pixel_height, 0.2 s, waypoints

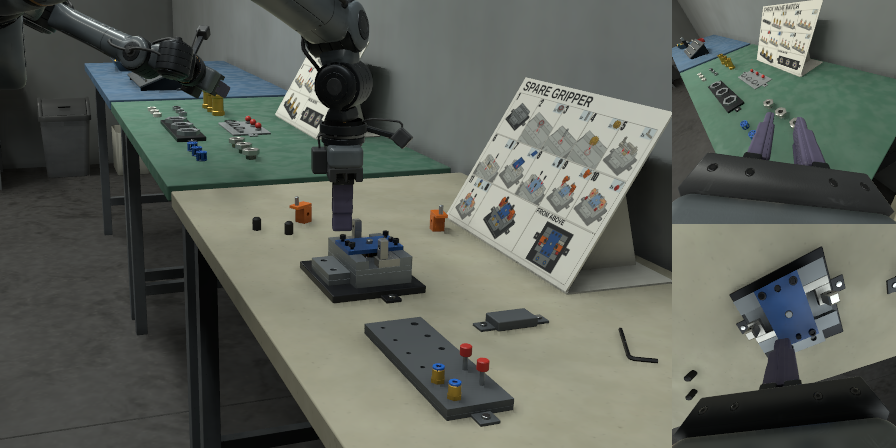R 15 367 1261, 1 100 -1, 10 -1 -99, 0. L -266 264 1989, 30 38 87, 85 32 -43, 29. Base. Camera 455, 0 28 96, 100 -2 0

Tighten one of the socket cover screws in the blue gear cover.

R341221088500449500500 L216087190
